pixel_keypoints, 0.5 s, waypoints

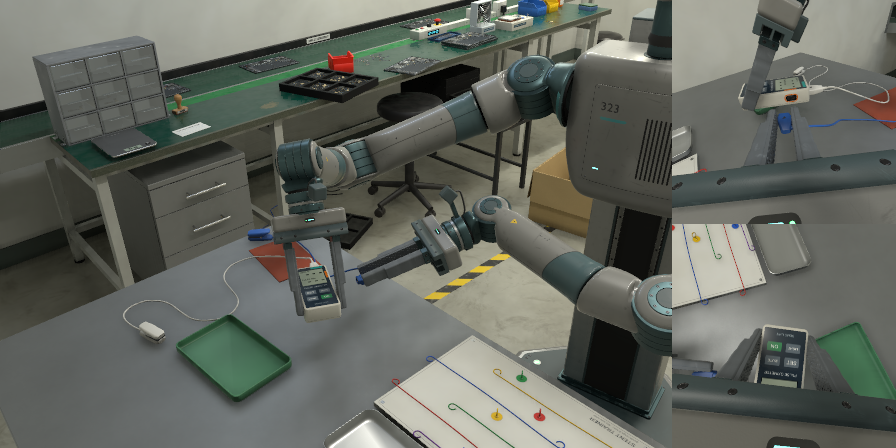R -27 144 1096, 15 99 -1, -97 15 -17, 65. L 58 94 1163, -92 40 0, -21 -48 85, 21. Camera 782, -5 -86 -50

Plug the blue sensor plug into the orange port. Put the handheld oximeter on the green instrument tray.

R474518500504613499464624501 L568537507508566499511576515
